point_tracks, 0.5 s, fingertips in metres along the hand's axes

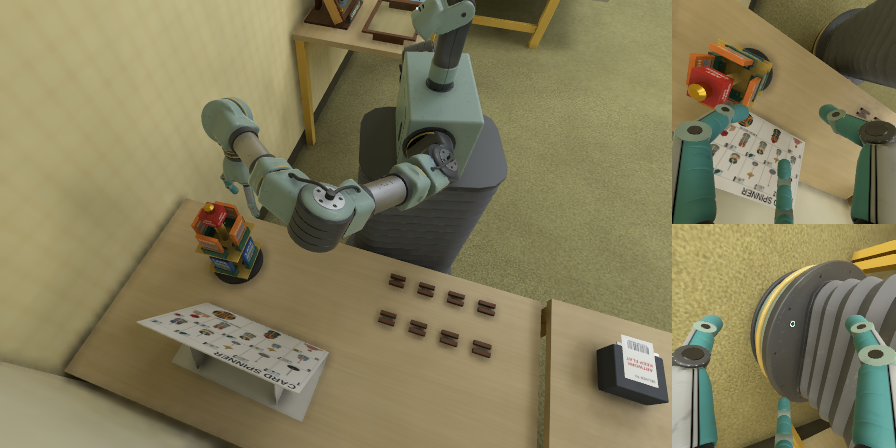R 390 -145 1758, 10 87 48, -48 46 -74, 142, tips 0 -82 147, 71 41 147, -71 41 147. L -204 -73 874, 1 53 84, 75 -57 35, 89, tips 0 53 147, 46 -26 147, -45 -26 147. Base. Camera 1820, -1 -53 -85
0: (413.0, 171.4, 1.701)
1: (417.8, 187.8, 1.819)
2: (407.4, 200.7, 1.698)
3 thumb: (0.000, -0.082, 0.147)
4 index: (0.071, 0.041, 0.147)
5 middle: (-0.071, 0.041, 0.147)
10: (241.4, 160.6, 0.772)
11: (270.7, 182.1, 0.893)
12: (234.4, 205.7, 0.855)
13 thumb: (0.000, 0.053, 0.147)
14 index: (0.046, -0.026, 0.147)
15 middle: (-0.045, -0.026, 0.147)
base: (0.000, 0.000, 0.000)

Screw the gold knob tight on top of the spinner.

done
